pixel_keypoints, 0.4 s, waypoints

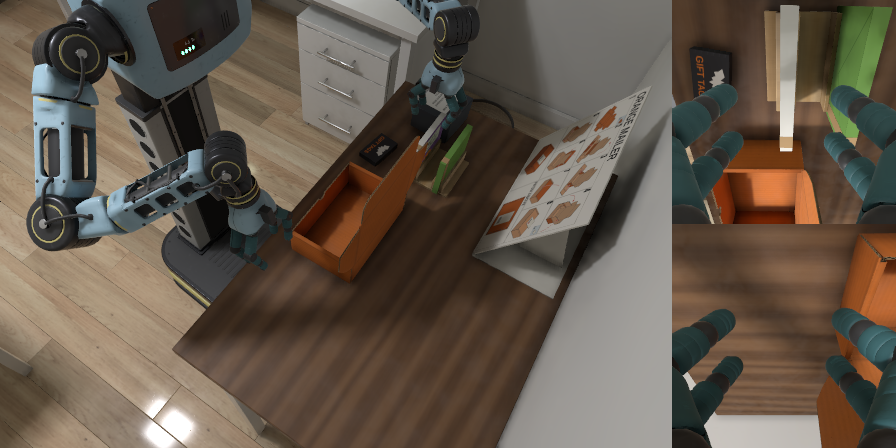R -129 41 933, 20 65 74, 55 -69 46, 61, tips 19 -39 131, 19 38 131, -19 38 131, -19 -38 131. L 223 -254 1116, -2 54 84, 83 47 -28, 59, tips 18 38 131, 19 -38 131, -19 -38 131, -19 38 131. Base. Camera 1776, 1 -54 -84

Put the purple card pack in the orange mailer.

R411467499419552501443510498t500500500i500500500m500500500r500500500 L605282521607352520582335517t500493500i500507500m500507500r500493500 B500501500
